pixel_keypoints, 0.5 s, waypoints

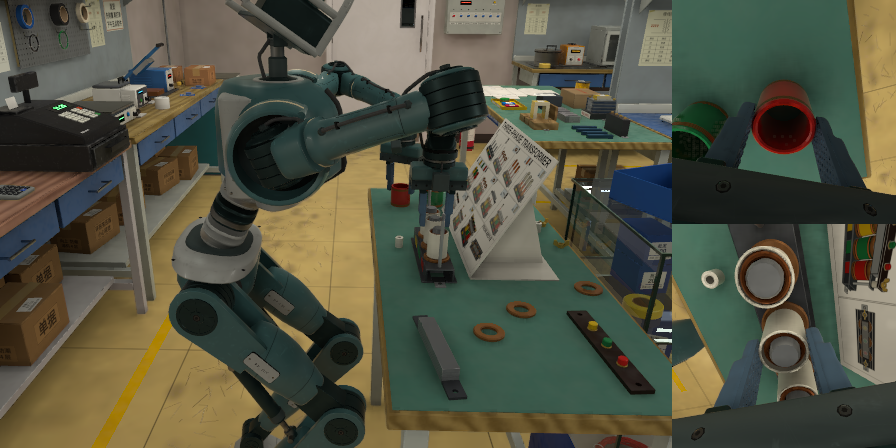R 206 -8 1186, -1 93 37, 100 2 -2, 40. L 174 -98 1522, 0 93 38, -85 -20 48, 52. Base. Camera 525, 0 -93 -37

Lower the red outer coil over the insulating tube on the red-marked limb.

R601413501579495502615496501 L565376499552438497575443500
